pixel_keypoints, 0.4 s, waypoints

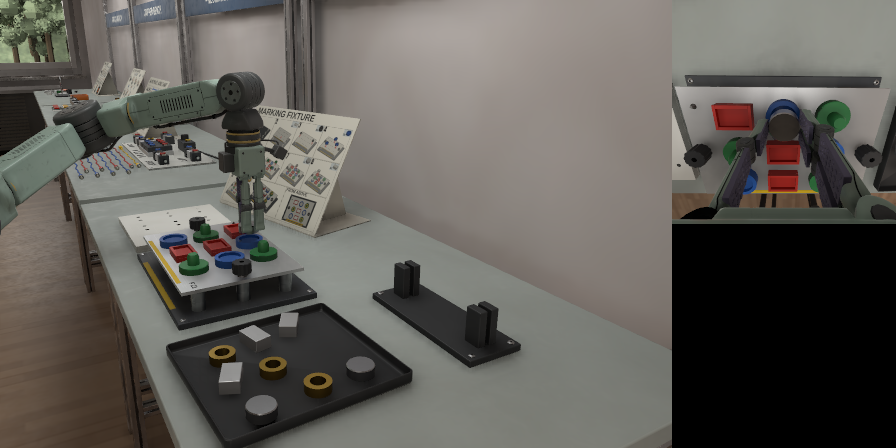R -173 -10 1109, 1 95 30, 48 26 -84, 38. Base. Camera 1305, 0 -95 -31

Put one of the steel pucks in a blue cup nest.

R408407502408491499416502507 B500500500
